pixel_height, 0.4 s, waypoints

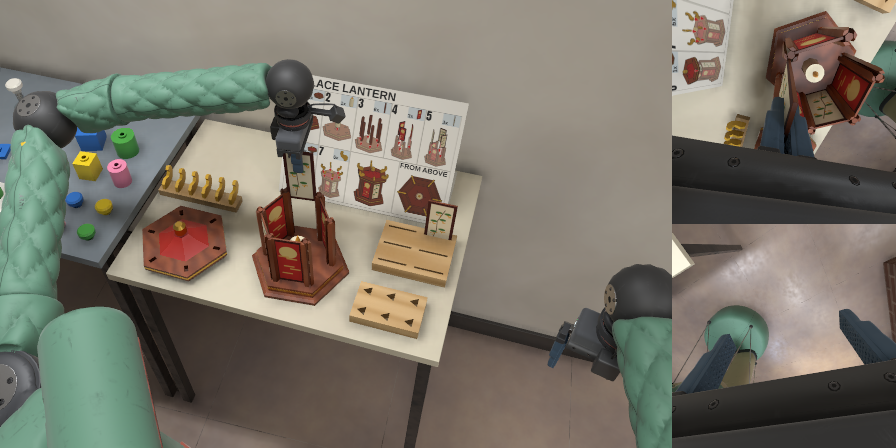R 364 896 435, 0 100 0, 87 0 -50, 110. L -94 971 948, 2 100 -1, -20 0 -98, 3. Base. Camera 1236, -1 78 63, 100 2 0

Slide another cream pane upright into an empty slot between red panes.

R593375340 L301189190500500502497 B500500500
